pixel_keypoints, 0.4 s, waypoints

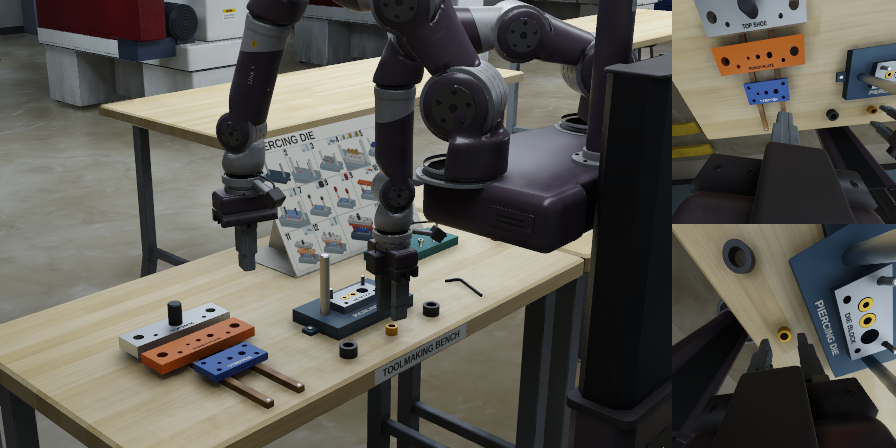R 100 152 1641, 1 94 33, -50 -28 82, 38. L -147 62 1497, 0 94 33, 89 -16 43, 0. Base. Camera 736, 0 -94 -33

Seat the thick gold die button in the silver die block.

R555555507563656507546638507 L409450501417553501406555501 B500500500
